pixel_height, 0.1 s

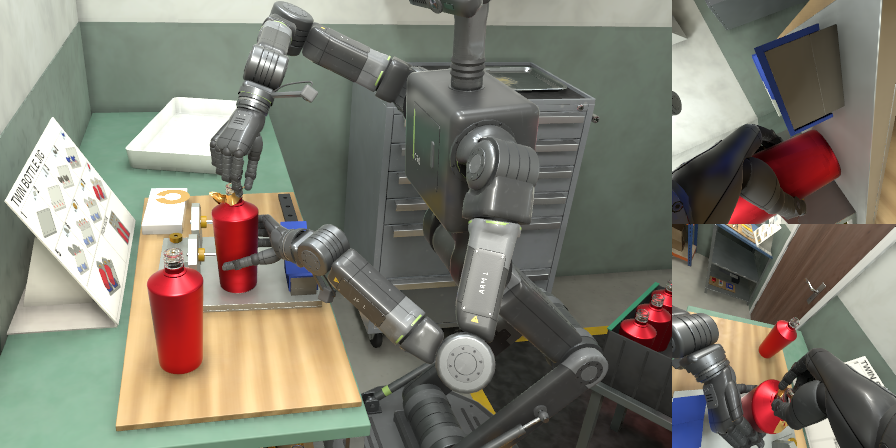R -146 518 1127, 0 100 0, -43 0 -90, 6, tips 15 32 124, 16 62 126, 6 44 74, -10 40 66, -22 39 60. L -165 666 1135, -94 34 5, -6 -2 -100, 69, tips 15 -1 125, 21 -86 126, 4 -85 126, -12 -85 122, -28 -101 104. Base. Camera 762, 2 46 89, 100 -5 0

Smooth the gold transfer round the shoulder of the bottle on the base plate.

R242187243500504500499t500500501i500501500m500500500r500500500l500500500 L234253095500500500485t498448492i499530495m500516498r500509500l500502501 B500500500
